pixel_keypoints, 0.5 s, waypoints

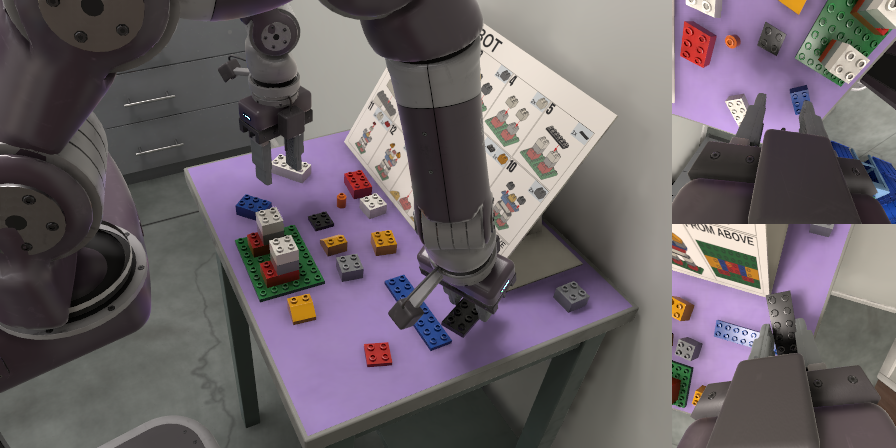R 168 93 765, 26 46 85, 77 43 -47, 31. L -86 -86 939, -2 75 66, -76 42 -50, 45. Base. Camera 649, 2 -75 -67

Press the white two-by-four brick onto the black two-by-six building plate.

R531480539523537530539540559 L451287602443399591463370598
